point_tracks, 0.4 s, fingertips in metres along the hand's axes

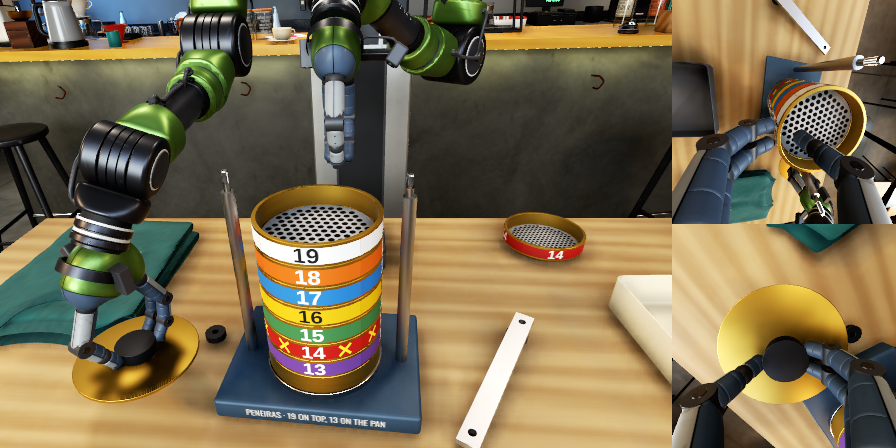R -258 152 556, 6 85 52, 52 -47 72, 40, tips 0 -28 144, 12 29 146, -12 29 147. L 3 -91 550, 2 95 30, -7 30 -95, 20, tips 0 19 145, 12 -18 146, -12 -18 147. Base. Camera 485, -3 -88 -48
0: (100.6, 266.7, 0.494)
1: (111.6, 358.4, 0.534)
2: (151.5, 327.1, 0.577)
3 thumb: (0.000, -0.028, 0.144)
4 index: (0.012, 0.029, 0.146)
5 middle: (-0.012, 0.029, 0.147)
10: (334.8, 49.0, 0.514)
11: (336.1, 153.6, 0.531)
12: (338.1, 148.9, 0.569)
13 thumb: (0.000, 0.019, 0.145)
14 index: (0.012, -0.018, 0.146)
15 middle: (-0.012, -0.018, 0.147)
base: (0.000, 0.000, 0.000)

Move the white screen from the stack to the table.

0: (106.8, 285.3, 0.517)
1: (121.3, 367.8, 0.563)
2: (150.3, 344.8, 0.595)
3 thumb: (0.000, 0.006, 0.128)
4 index: (0.012, 0.000, 0.136)
5 middle: (-0.012, -0.001, 0.135)
10: (323.6, 62.8, 0.522)
11: (322.4, 165.3, 0.538)
12: (327.0, 160.2, 0.577)
14 index: (0.012, -0.018, 0.147)
15 middle: (-0.012, -0.019, 0.147)
